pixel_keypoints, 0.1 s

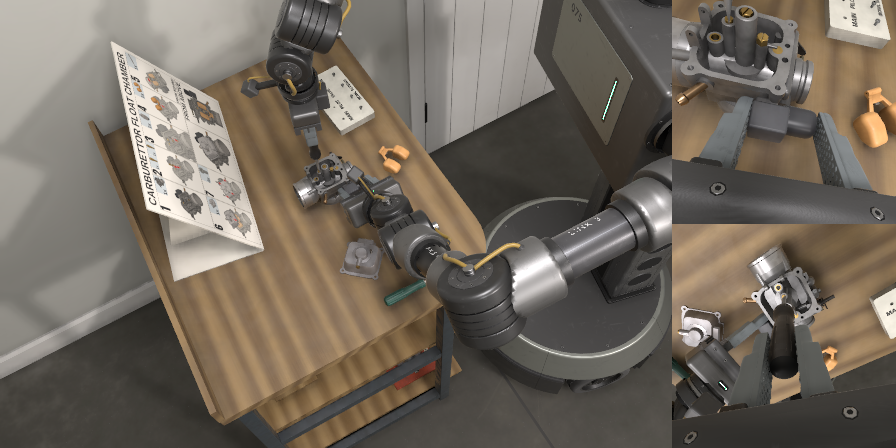R -47 -166 1255, 12 49 87, -17 -85 50, 19. L 41 -73 1373, -31 -33 89, 88 -46 13, 50. Base. Camera 1989, -12 -49 -86

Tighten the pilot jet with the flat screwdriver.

R463301502472372506475359497 L540472501532435500506455501 B500500500
